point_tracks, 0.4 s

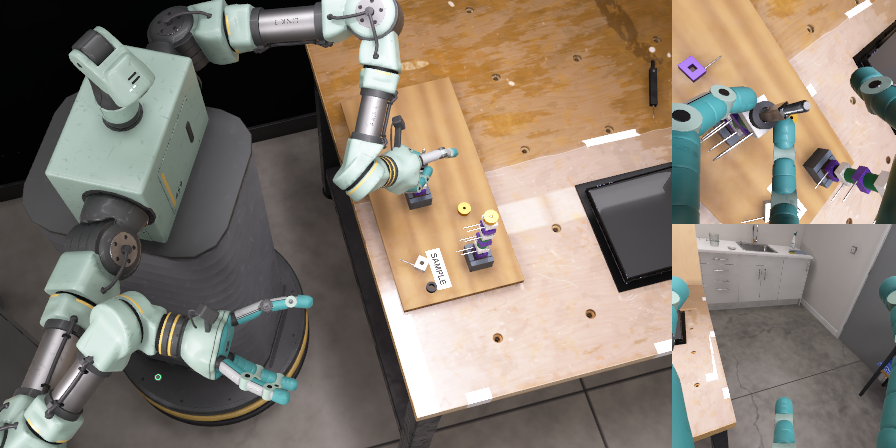R -62 187 1219, 98 20 -4, -21 98 -6, 142, tips 0 -82 147, 71 41 147, -71 41 147. L 182 -116 1771, 60 -12 79, 72 -37 -59, 52, tips 0 62 147, 27 -16 147, -7 -4 146. Camera 1749, -2 -41 -91
0: (204.9, 340.9, 1.224)
1: (302.1, 301.3, 1.224)
2: (277.5, 417.6, 1.215)
3: (0.000, -0.082, 0.147)
4: (0.071, 0.041, 0.147)
5: (-0.071, 0.041, 0.147)
10: (393.4, 169.3, 1.676)
11: (440.4, 157.6, 1.749)
12: (412.3, 172.2, 1.792)
13: (0.000, 0.062, 0.147)
14: (0.027, -0.016, 0.147)
15: (-0.007, -0.004, 0.146)

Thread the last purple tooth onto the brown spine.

0: (205.2, 340.8, 1.224)
1: (302.4, 301.3, 1.224)
2: (277.6, 417.5, 1.215)
10: (393.4, 169.3, 1.676)
11: (442.0, 156.7, 1.747)
12: (410.9, 173.0, 1.795)
13: (0.000, 0.062, 0.146)
14: (0.038, -0.022, 0.147)
